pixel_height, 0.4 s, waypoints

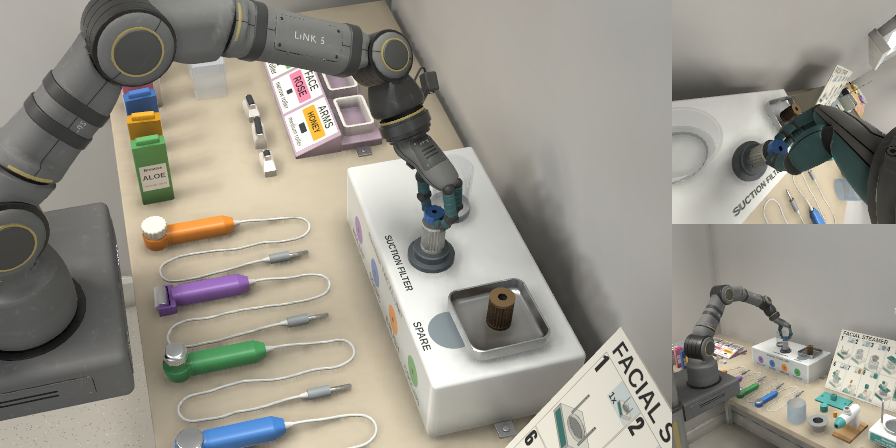R 120 878 924, 0 100 2, 60 1 -80, 19, tips 13 23 104, 18 54 105, 4 54 105. Base. Camera 960, -1 70 72, 100 1 0

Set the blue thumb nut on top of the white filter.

R434211082498573501486t501516495i499490497m500495498 B500500500
